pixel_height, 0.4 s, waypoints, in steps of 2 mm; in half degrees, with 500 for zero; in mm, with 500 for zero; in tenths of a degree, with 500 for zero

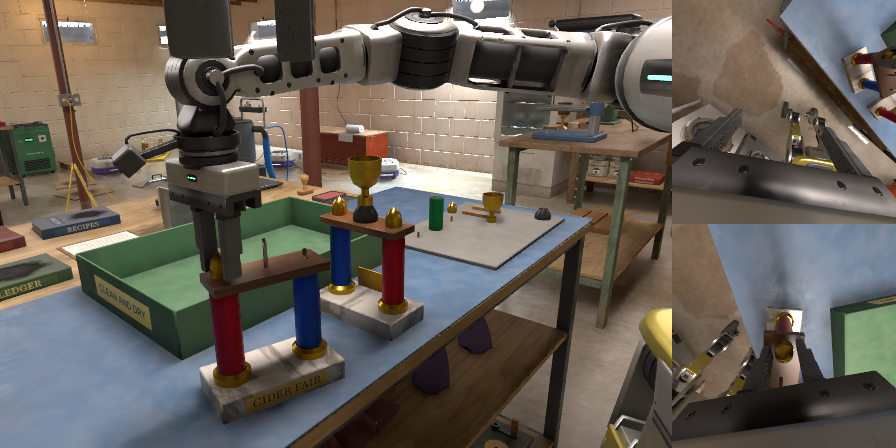R -140 213 532, 0 100 0, -75 0 67, 33. L -34 -17 238, 0 100 0, 19 0 98, 110. Base. Camera 1245, -1 30 95, 100 3 0

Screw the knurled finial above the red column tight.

R219263516500424500500 B500500500
